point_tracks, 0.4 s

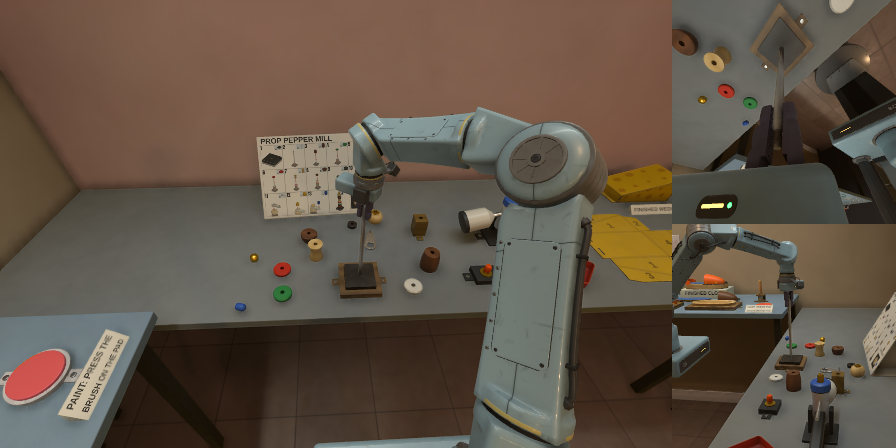R 73 -25 746, 1 75 66, 84 35 -41, 10. Camera 738, 0 -75 -66
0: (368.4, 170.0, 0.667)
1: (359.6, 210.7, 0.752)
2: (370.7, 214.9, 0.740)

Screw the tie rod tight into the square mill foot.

0: (366.8, 169.8, 0.665)
1: (363.2, 210.1, 0.751)
2: (365.1, 215.3, 0.736)
